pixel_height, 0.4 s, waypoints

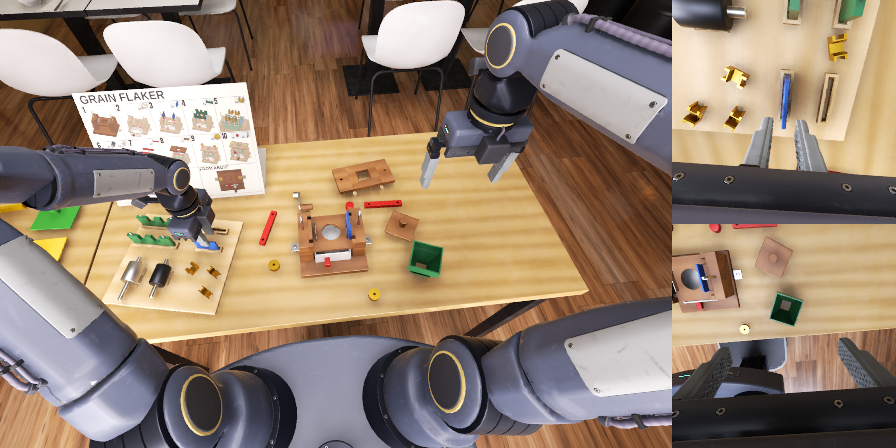R 211 401 349, 0 100 0, 99 0 11, 110. L -315 654 380, 0 100 0, 11 0 99, 22. Base. Camera 733, 0 84 54, 100 0 0

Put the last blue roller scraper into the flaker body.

R460176332500500500500 L209242047501500499500 B500500500
